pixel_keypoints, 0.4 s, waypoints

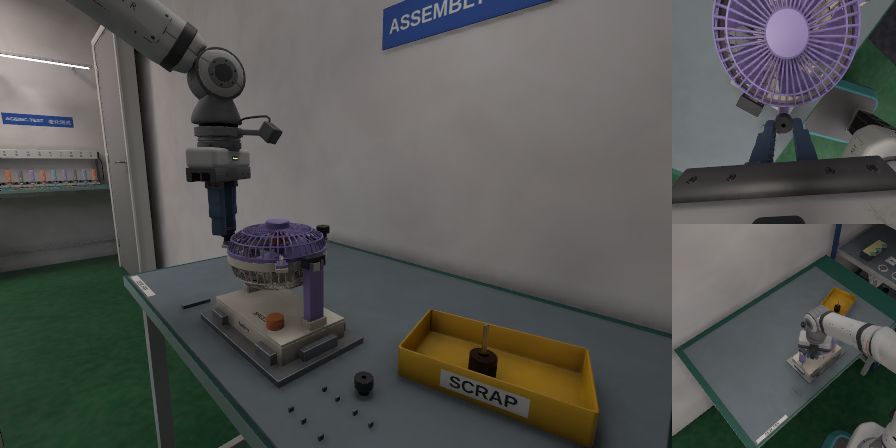R -179 3 532, -1 98 19, -19 18 -96, 21. Base. Camera 275, 1 -98 -19

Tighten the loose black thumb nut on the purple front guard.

R386386507407498492371502521 B500500500
